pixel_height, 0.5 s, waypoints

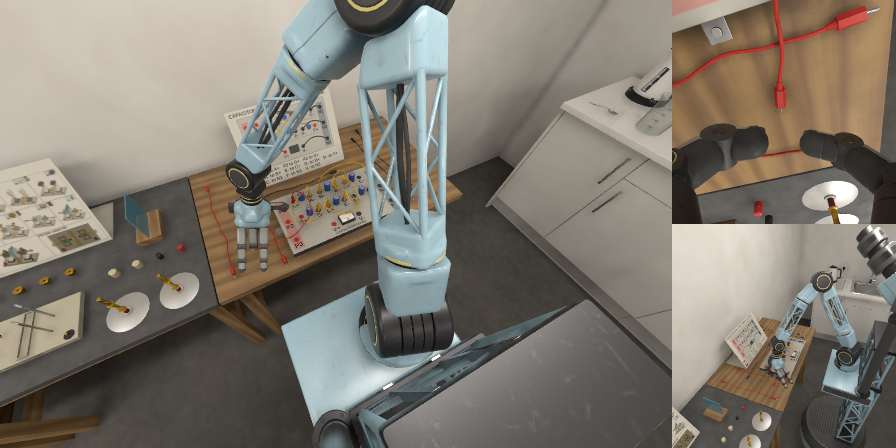R -266 707 429, -19 98 -10, 15 -7 -99, 24, tips 0 -25 158, 30 124 157, 0 23 160, -30 125 157. Base. Camera 789, 0 83 56, 100 0 0

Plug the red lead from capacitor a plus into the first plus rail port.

R264242030500491500491t500504498i500499502m500493499r500499501 B500500500
